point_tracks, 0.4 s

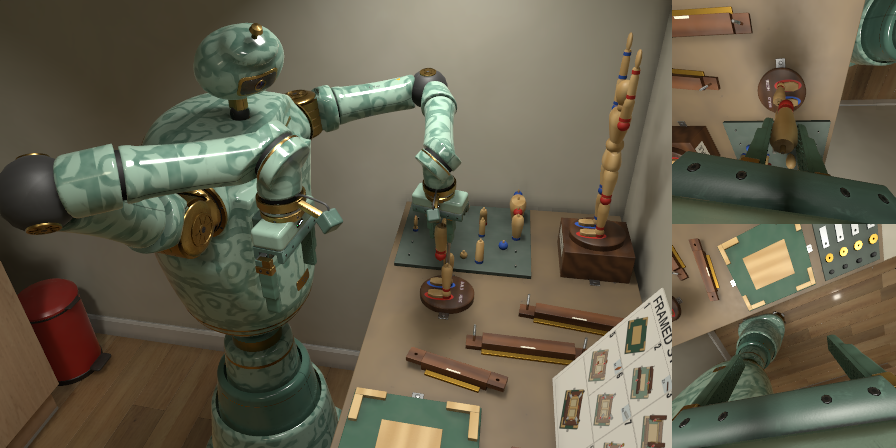R -65 84 889, 7 84 54, -39 52 -76, 110. L 238 23 1316, 16 73 67, -87 -22 45, 30. Base. Camera 953, -7 -84 -54
0: (282.2, 211.3, 0.824)
1: (309.9, 254.3, 0.938)
2: (271.7, 305.5, 0.839)
10: (438.8, 192.4, 1.236)
11: (430.4, 230.5, 1.328)
12: (451.5, 235.7, 1.305)
base: (0.000, 0.000, 0.000)

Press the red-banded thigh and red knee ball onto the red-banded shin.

0: (282.0, 211.1, 0.824)
1: (309.7, 254.0, 0.938)
2: (271.5, 305.2, 0.840)
10: (440.3, 195.1, 1.238)
11: (434.4, 233.4, 1.328)
12: (451.4, 237.5, 1.309)
